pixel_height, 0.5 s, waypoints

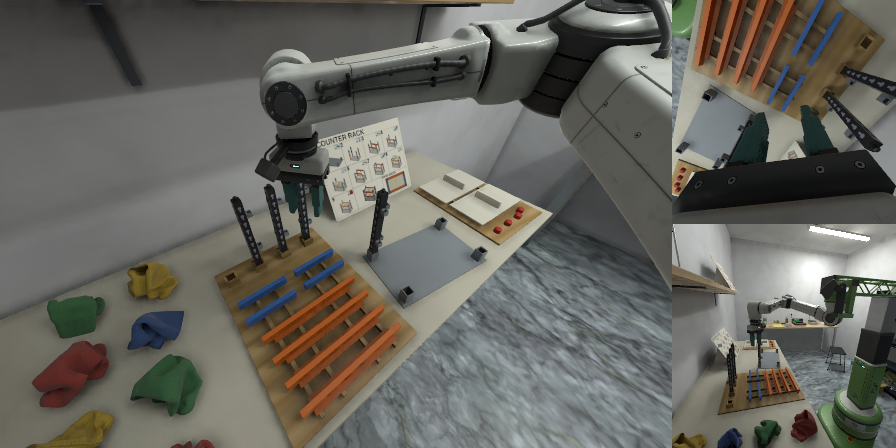R -63 301 375, 1 100 0, -97 1 23, 43. Base. Head -37 43. Camera 596, 0 68 73, 100 0 0

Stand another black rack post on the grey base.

R251209295500438500500 B500501500 E500499
